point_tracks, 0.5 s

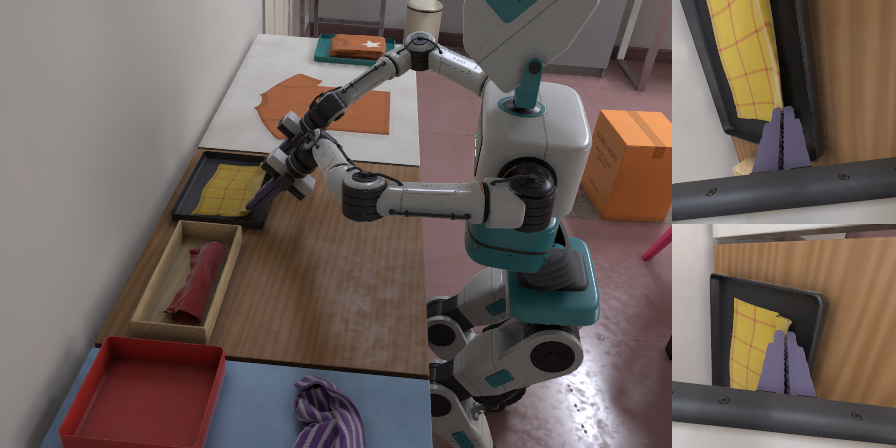R -188 -159 1829, -68 56 47, 72 61 33, 2. L -210 -45 1664, -68 54 50, 72 62 31, 2. Base. Camera 964, 5 -82 -58
0: (295.6, 138.8, 1.772)
1: (264.0, 163.0, 1.825)
2: (270.1, 168.1, 1.832)
10: (282.0, 178.0, 1.604)
11: (254.9, 207.9, 1.668)
12: (248.2, 202.3, 1.661)
base: (0.000, 0.000, 0.000)

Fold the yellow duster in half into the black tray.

0: (296.1, 139.1, 1.772)
1: (262.7, 161.7, 1.823)
2: (272.6, 170.0, 1.835)
10: (282.5, 178.3, 1.605)
11: (257.7, 210.1, 1.671)
12: (246.8, 201.0, 1.660)
